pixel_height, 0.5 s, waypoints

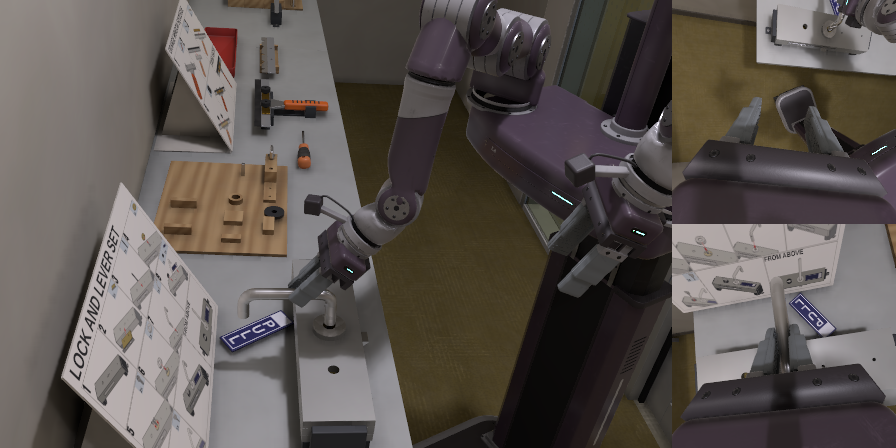R 4 724 871, -61 79 -3, -9 -2 100, 18. L 322 498 684, -33 93 14, 3 -14 99, 60. Base. Camera 879, 5 56 83, 100 -8 0

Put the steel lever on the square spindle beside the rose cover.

R299293151500500500482 L567263381 B500500500
